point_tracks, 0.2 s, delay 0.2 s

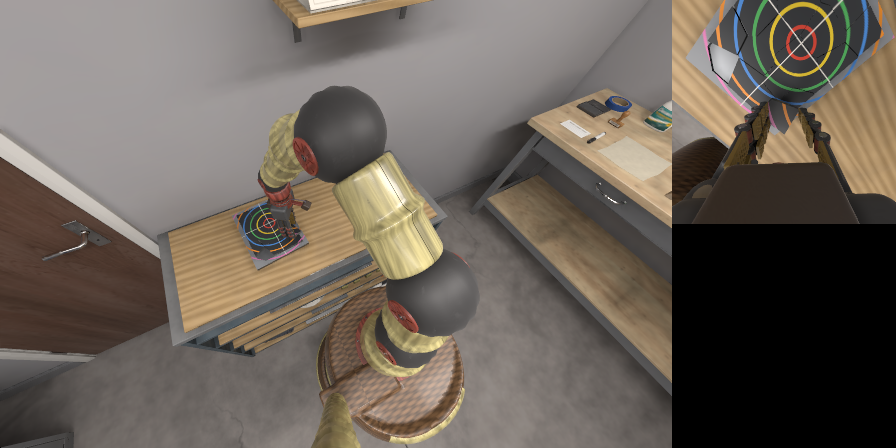R -168 12 909, 1 50 86, 16 -85 50, 47. Base. Camera 870, 0 -51 -86
0: (283.6, 208.2, 0.806)
1: (287.5, 234.2, 0.892)
2: (292.0, 218.6, 0.926)
base: (0.000, 0.000, 0.000)

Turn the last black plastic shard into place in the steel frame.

0: (254.8, 226.9, 0.772)
1: (261.0, 251.3, 0.860)
2: (267.4, 236.2, 0.891)
